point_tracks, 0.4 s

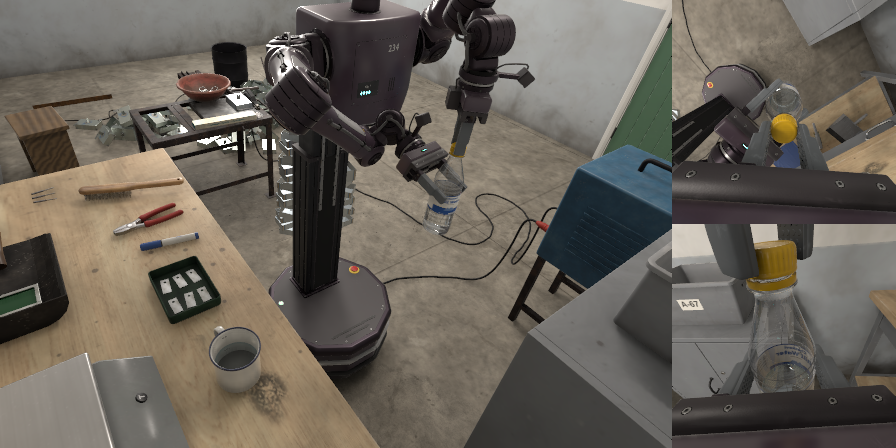R 250 -70 924, 59 75 -31, -75 37 -54, 62. L 249 -161 861, -7 77 63, -10 62 -78, 30. Camera 718, 6 -78 -63
0: (414.2, 152.6, 0.961)
1: (461.0, 184.9, 0.946)
2: (438.3, 197.2, 0.902)
10: (474.0, 85.7, 0.786)
11: (459.3, 149.5, 0.842)
12: (456.2, 137.7, 0.881)

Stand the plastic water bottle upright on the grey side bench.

0: (414.4, 152.4, 0.960)
1: (460.9, 185.0, 0.944)
2: (438.6, 196.9, 0.901)
10: (473.8, 85.3, 0.786)
11: (460.6, 152.4, 0.832)
12: (455.5, 134.8, 0.891)
